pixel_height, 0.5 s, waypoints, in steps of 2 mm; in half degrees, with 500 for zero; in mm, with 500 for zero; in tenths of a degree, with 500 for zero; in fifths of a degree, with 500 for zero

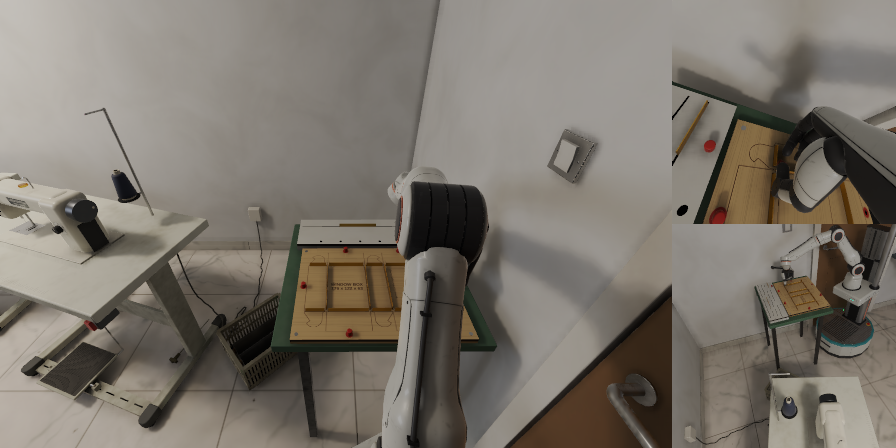R 294 647 653, -12 99 4, 93 12 -35, 4, tips 24 49 154, 26 86 157, 9 62 105, -14 57 94, -30 56 84. Base. Head -23 36. Camera 1473, 0 59 81, 100 0 0

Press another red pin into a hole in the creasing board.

R426266413500500500501t501500500i500499500m500500500r500500500l500500500 B500500500
